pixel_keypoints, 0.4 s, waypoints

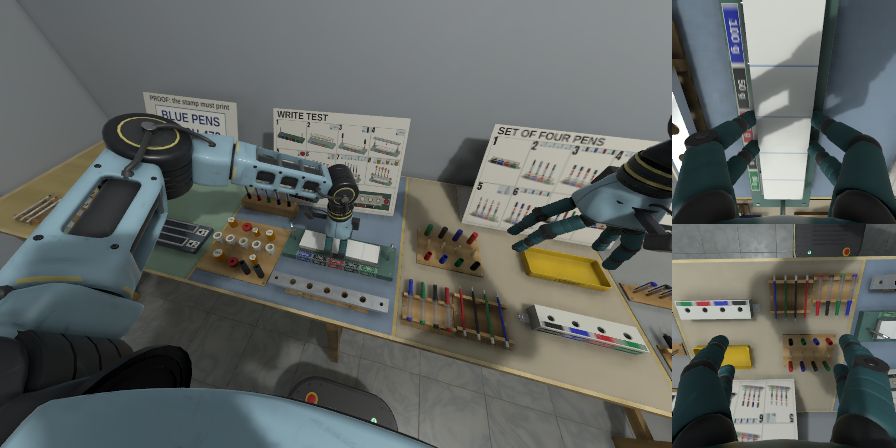R 381 36 379, 0 64 77, -97 -20 17, 112, tips 19 -66 131, 19 66 131, -19 66 131, -19 -66 131. L 10 61 637, 1 64 77, 26 -74 62, 50, tips 19 33 130, 19 -34 131, -19 -34 131, -19 33 131. Base. Head 15 50. Camera 568, 0 -64 -77

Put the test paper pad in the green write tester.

R794450502i500500500m500500500r500500500 L503480471505513468500537481t500488498i500520495m500520495r500482496 B500500500 E500500
